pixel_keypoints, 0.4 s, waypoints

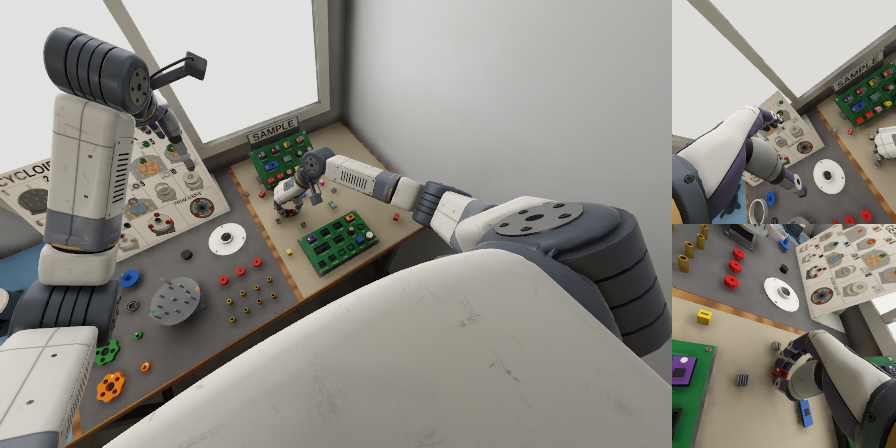R -146 -39 810, 0 51 86, -99 11 -7, 14, tips 15 33 124, 24 62 125, 6 61 125, -10 41 65, -21 39 58. L -313 -157 508, 0 52 86, 53 73 -44, 96, tips 15 12 123, 21 -106 124, 4 -106 125, -13 -107 122, -28 -104 102. Base. Camera 690, 0 -52 -86

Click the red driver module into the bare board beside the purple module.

R447433451456471456450471457t501507498i500498500m500495498r500500496l500500496
